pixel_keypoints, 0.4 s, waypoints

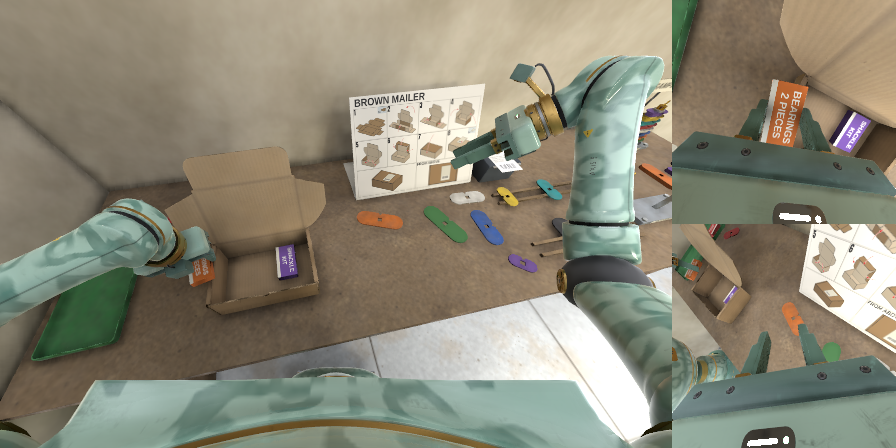R 260 -141 472, -66 27 70, 43 -63 65, 39. L -305 82 495, -14 33 93, 89 -36 26, 45. Base. Head 0 54. Camera 568, 0 -58 -81

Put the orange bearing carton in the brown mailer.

R693350499620409500623390500 L384533611416545580392552601 B499500500 E501500
